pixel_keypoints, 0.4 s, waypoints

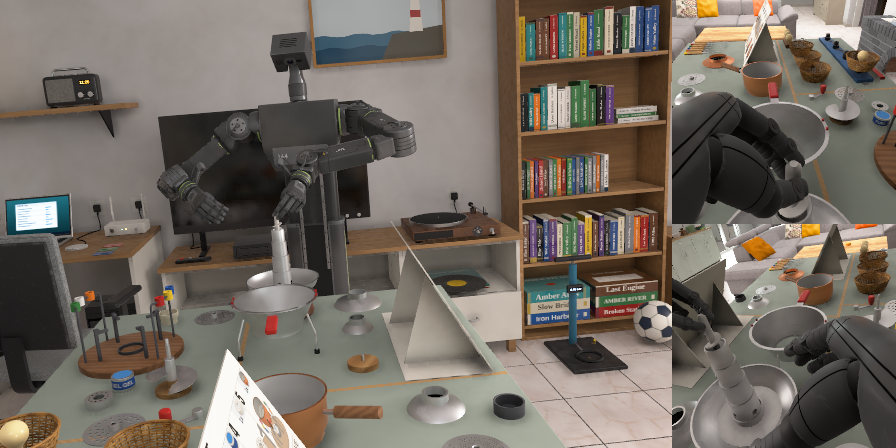R -333 -36 1800, 83 53 17, 7 19 -98, 81, tips 13 -10 103, 18 89 104, 3 90 105, -11 90 102, -24 88 86. L -166 -27 1708, -56 83 -5, -26 -12 96, 6, tips 13 -28 104, 20 -46 105, 5 -47 106, -9 -36 47, -19 -35 43. Base. Camera 1348, -8 -98 -20

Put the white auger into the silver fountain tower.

R352448500389476500386485500t500500500i500500500m500500500r500500500l500500500 L465445503441496501442498506t500501500i500499500m500499500r500500500l500500501 B500500500
